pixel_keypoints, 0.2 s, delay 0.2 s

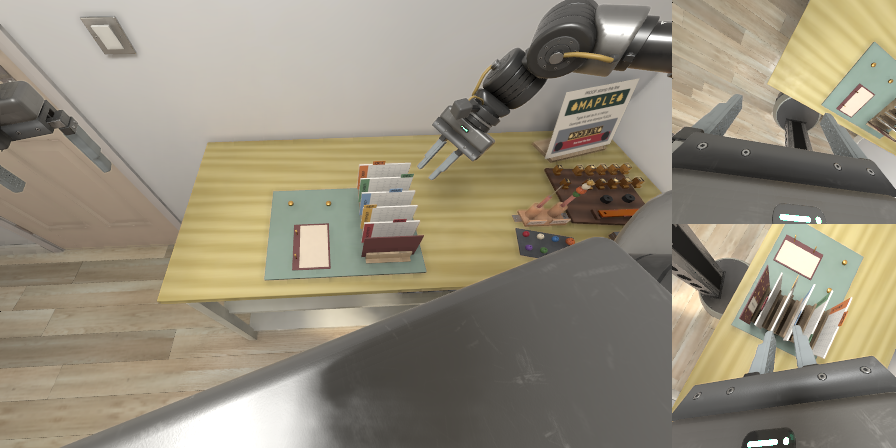R 207 -122 581, -50 62 61, -64 -74 23, 25. L -424 -79 399, 0 54 84, 94 -29 19, 110. Base. Head -20 57. Camera 1455, 0 -54 -84

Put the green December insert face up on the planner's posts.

R644357573603425553592404562 L137311500 B500500500
